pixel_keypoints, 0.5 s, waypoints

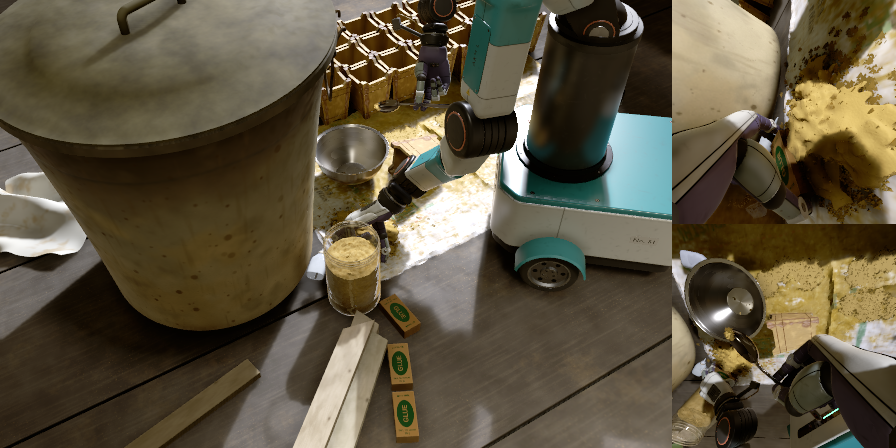R 192 -274 1597, -22 88 -41, 20 46 87, 0, tips 17 41 121, 24 54 121, 7 54 122, -8 29 64, -17 31 56. L 54 67 1568, -6 95 30, 98 12 -18, 87, tips 15 5 122, 24 -99 120, 7 -95 123, -8 -29 66, -17 -31 58. Camera 1204, -4 -69 -72

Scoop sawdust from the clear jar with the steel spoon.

R591258500582316500583324500t501511495i498493498m499496498r500500499l500500501 L527466500543547500503540499t500487501i499508502m500507500r500500498l500500502
